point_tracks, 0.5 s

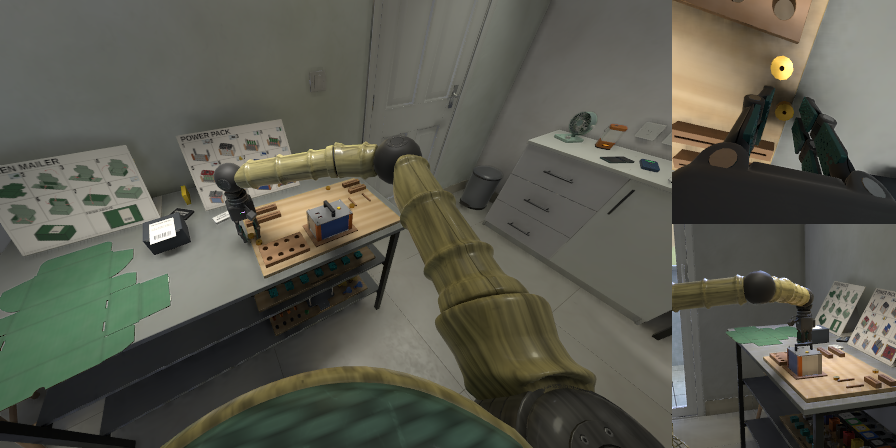R -316 33 824, 0 74 67, -88 32 -36, 36. Camera 619, 0 -74 -67
0: (239.9, 206.1, 0.744)
1: (256.7, 229.4, 0.834)
2: (241.4, 234.5, 0.814)

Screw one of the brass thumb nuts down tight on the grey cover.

0: (239.7, 205.6, 0.741)
1: (251.8, 230.6, 0.826)
2: (246.3, 232.4, 0.818)
